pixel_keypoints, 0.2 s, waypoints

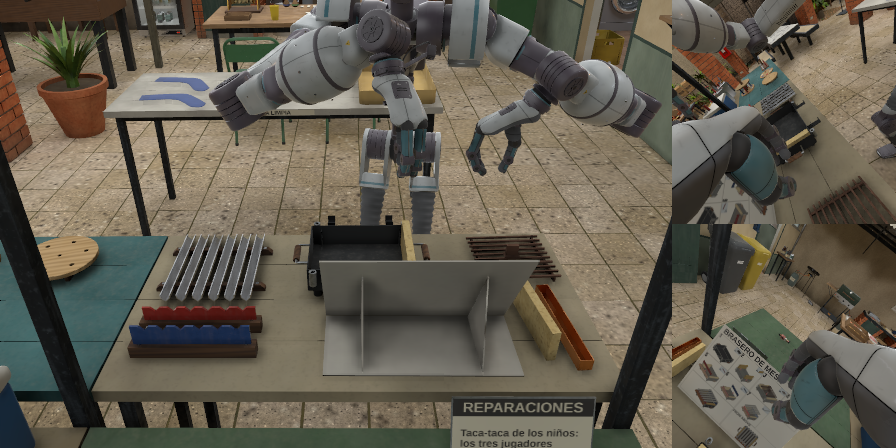R 138 -121 1126, 1 85 52, 18 51 -84, 30, tips 21 33 153, 30 83 155, 6 83 154. L 375 -141 1365, 1 86 51, 100 1 -3, 30, tips 21 -33 153, 30 -83 155, 6 -83 155. Base. Camera 892, -2 -85 -52

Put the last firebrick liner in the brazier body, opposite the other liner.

R597356527586432521598444529t500500500i500500500m500499500 L680313488682385489662385489t500501500i500500500m500500500 B500500500
